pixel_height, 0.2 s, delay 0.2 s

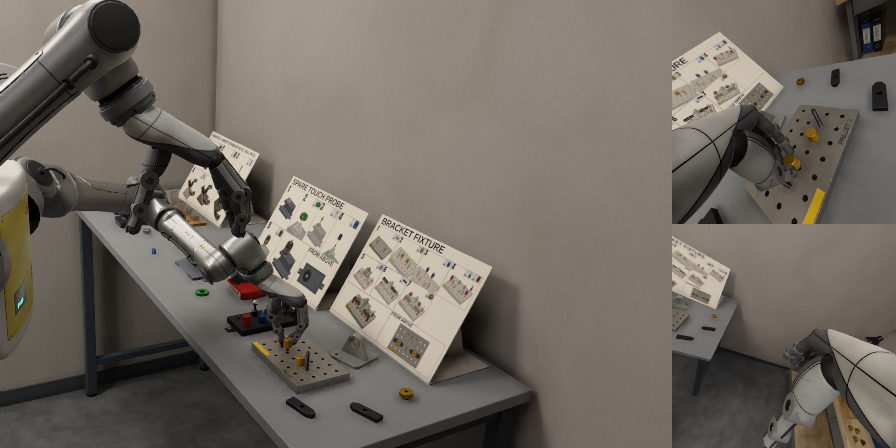R -164 273 816, 0 100 0, 98 0 22, 104, tips 9 -10 133, 25 112 135, 7 113 135, -11 113 131. L -58 755 1472, 5 100 -8, -100 6 4, 9, tips 16 -38 134, 26 -67 136, 6 -59 134, -11 -47 60. Base. Camera 815, 2 31 95, 100 -7 0

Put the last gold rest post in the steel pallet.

R186222541 L287338054500500500491t500488496i498511496m500499500 B500500500
